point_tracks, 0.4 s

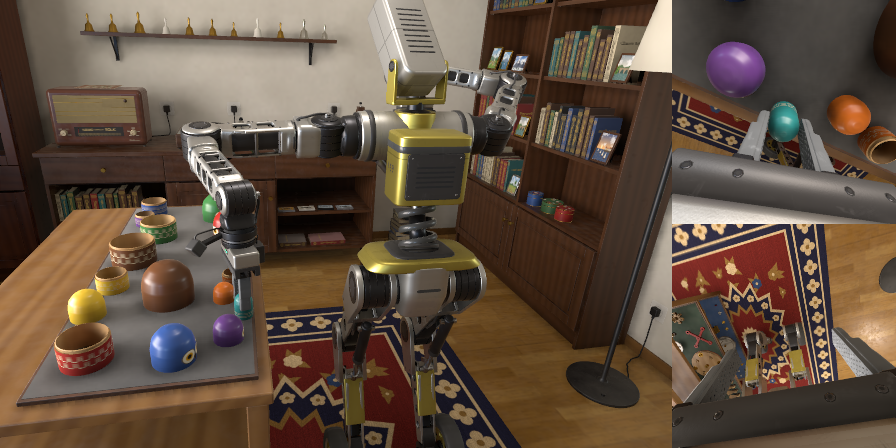R 255 -297 1509, -3 93 36, 98 -4 19, 110. L -186 147 891, -3 93 36, -43 -34 84, 35. Camera 519, 3 -93 -36
0: (414.5, 97.4, 1.465)
1: (392.5, 134.5, 1.497)
2: (429.4, 134.3, 1.521)
10: (238.0, 241.8, 0.847)
11: (237.7, 290.9, 0.914)
12: (244.9, 304.2, 0.868)

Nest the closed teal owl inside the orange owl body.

10: (236.3, 225.7, 0.846)
11: (236.5, 276.7, 0.910)
12: (242.8, 287.8, 0.869)
